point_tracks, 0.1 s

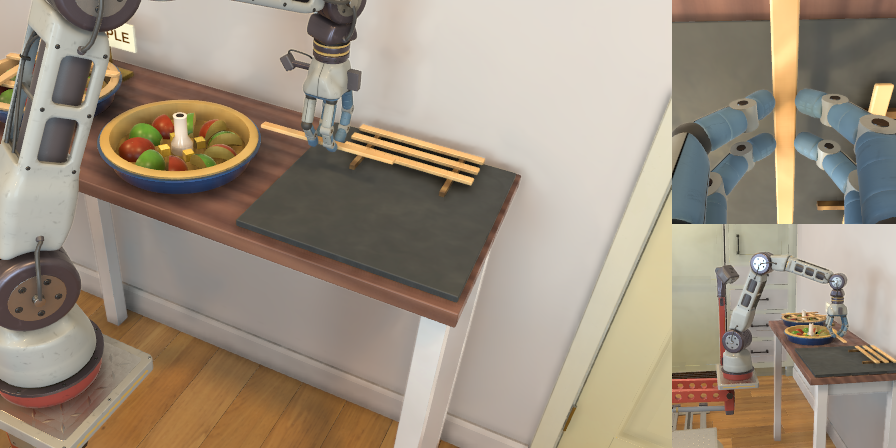R -17 -151 1182, -6 80 60, 41 -53 74, 14, tips 18 -14 147, 18 16 147, -18 16 146, -18 -15 146. Base. Camera 683, 7 -80 -60
0: (329.1, 72.5, 1.110)
1: (321.4, 140.7, 1.169)
2: (329.5, 132.3, 1.194)
3: (0.018, -0.014, 0.147)
4: (0.018, 0.016, 0.147)
5: (-0.018, 0.016, 0.146)
6: (-0.018, -0.015, 0.146)
base: (0.000, 0.000, 0.000)

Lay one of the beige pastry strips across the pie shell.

0: (297.6, 66.8, 1.105)
1: (292.8, 133.8, 1.169)
2: (297.7, 128.8, 1.184)
3: (0.019, -0.010, 0.146)
4: (0.018, 0.011, 0.145)
5: (-0.018, 0.012, 0.145)
6: (-0.018, -0.011, 0.145)
